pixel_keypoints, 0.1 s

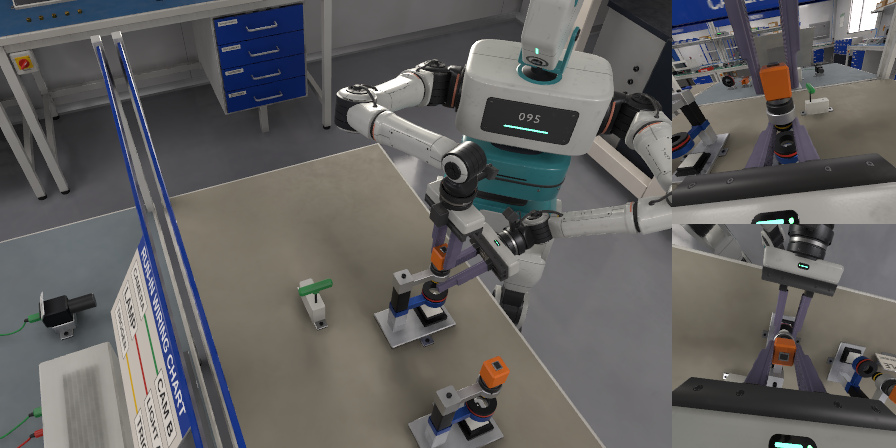R 227 68 1193, -1 69 73, 45 65 -61, 35. L 226 124 1251, -89 45 -7, -39 -67 63, 29. Base. Camera 1135, 1 -69 -73

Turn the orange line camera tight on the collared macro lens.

R614487500603534499607559501 L647545500598577493603587507 B500500500
